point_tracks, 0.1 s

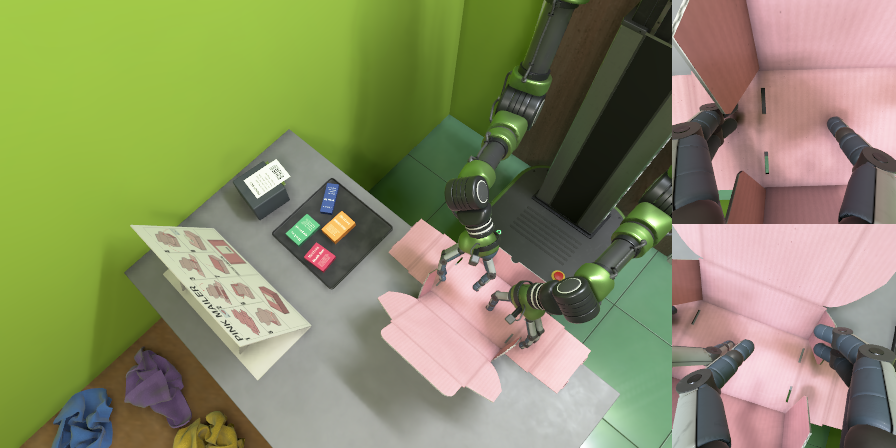R 300 133 1228, -23 79 58, -93 -34 10, 66, tips 0 -42 145, 12 40 146, -12 41 146. L 427 247 1260, -12 61 78, -62 -66 42, 100, tips 0 58 146, 12 -58 147, -12 -60 145. Base. Camera 1304, -12 -43 -90
0: (478.7, 240.2, 1.159)
1: (476.5, 284.6, 1.224)
2: (442.4, 272.0, 1.233)
3: (0.000, -0.042, 0.145)
4: (0.012, 0.040, 0.146)
5: (-0.012, 0.041, 0.146)
10: (527.6, 298.6, 1.166)
11: (489.3, 305.0, 1.285)
12: (526.0, 341.0, 1.235)
13: (0.000, 0.058, 0.146)
14: (0.012, -0.058, 0.147)
15: (-0.012, -0.060, 0.145)
base: (0.000, 0.000, 0.000)

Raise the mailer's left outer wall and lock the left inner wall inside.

0: (479.2, 246.1, 1.155)
1: (475.2, 287.5, 1.231)
2: (438.8, 273.3, 1.233)
3: (0.000, -0.046, 0.145)
4: (0.012, 0.045, 0.146)
5: (-0.012, 0.045, 0.146)
10: (525.9, 300.2, 1.181)
11: (489.1, 306.8, 1.300)
12: (525.0, 341.9, 1.249)
14: (0.012, -0.057, 0.146)
15: (-0.012, -0.057, 0.147)
